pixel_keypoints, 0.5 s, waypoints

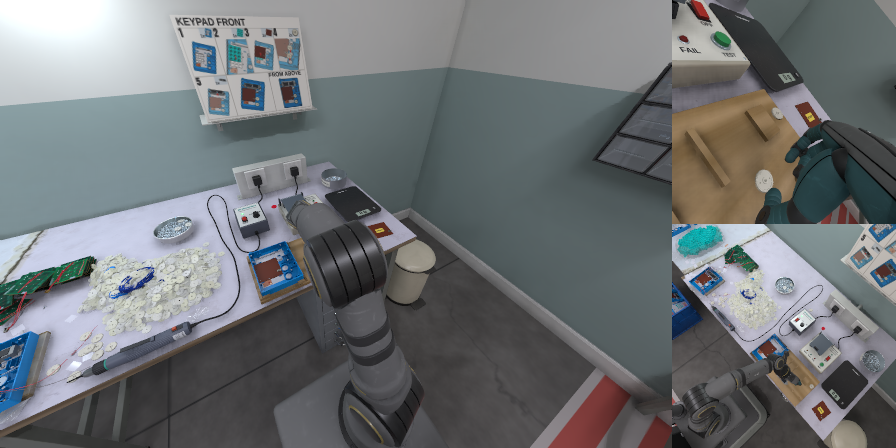R -13 71 749, 0 76 65, 78 -41 48, 20, tips 14 16 90, 14 62 91, 5 36 63. Base. Head -29 41. Camera 580, 0 -76 -66

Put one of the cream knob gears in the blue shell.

R495498525489543520501533526t500500500i500500499m500500499 B500500500
